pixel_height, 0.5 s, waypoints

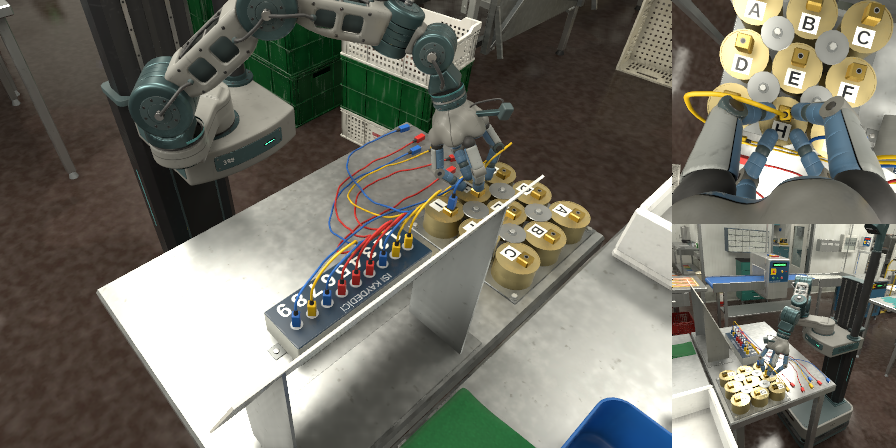R 260 638 763, 36 91 -22, -92 32 -22, 32, tips 0 -27 158, 26 0 158, 0 24 157, -25 0 157. Base. Camera 717, 0 71 71, 100 1 0

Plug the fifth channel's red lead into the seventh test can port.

R474158123497489502499t500501500i500500500m500501500r499500500 B500500500
